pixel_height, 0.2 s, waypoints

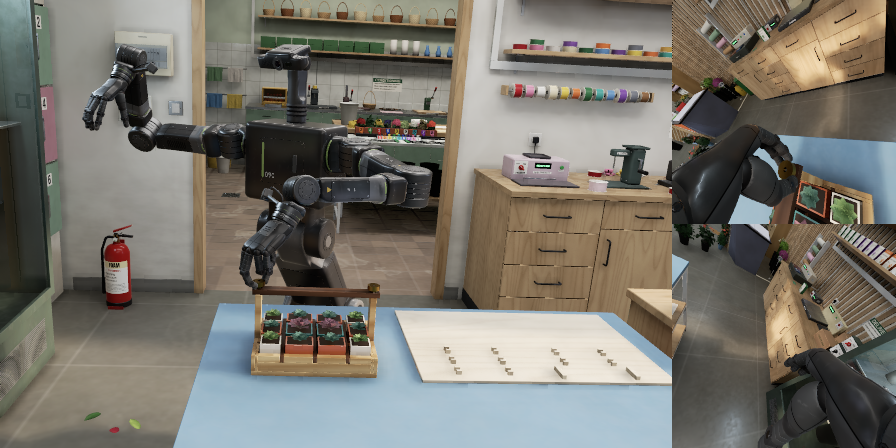R -657 211 1820, 0 100 0, -47 0 -88, 96, tips 15 -12 123, 21 106 124, 4 106 125, -13 107 122, -28 104 102. L -148 477 1283, 1 100 1, 72 -1 70, 19, tips 17 -30 124, 23 -63 125, 6 -65 125, -10 -40 59, -21 -40 53. Base. Camera 657, 1 26 97, 100 -5 0

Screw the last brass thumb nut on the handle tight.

R110124445500500500500 L258279180500544501486t498488496i499506498m500507497r500499499l500499499 B500500500
